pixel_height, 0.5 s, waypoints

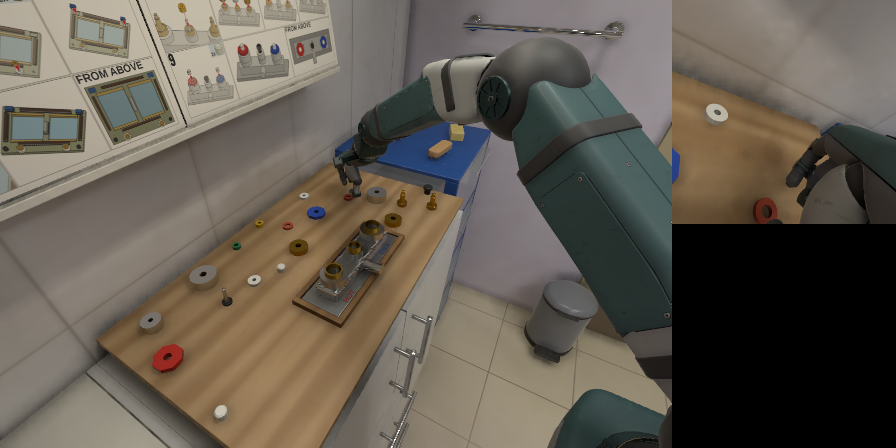R 24 472 758, 0 100 0, -36 0 93, 21, tips 16 22 106, 17 72 107, 6 43 75. Base. Camera 553, -1 61 80, 100 2 0

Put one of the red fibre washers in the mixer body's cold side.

R348199052500500500501t500499500i500500500m500500500 B500500500
